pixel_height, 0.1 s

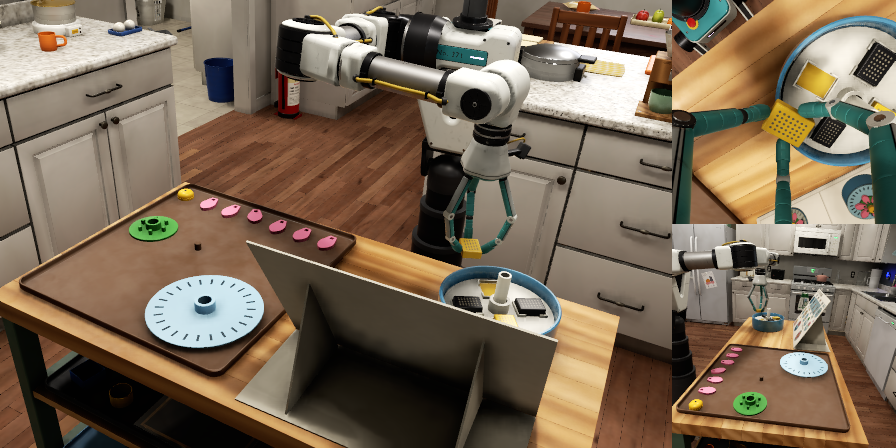R 273 592 975, 0 100 1, -1 1 -100, 34, tips 0 -22 198, 21 11 199, -22 11 199. Base. Camera 728, 3 50 87, 100 -5 0

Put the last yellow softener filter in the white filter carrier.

R493257119499495500485t500505499i487495497m513495497
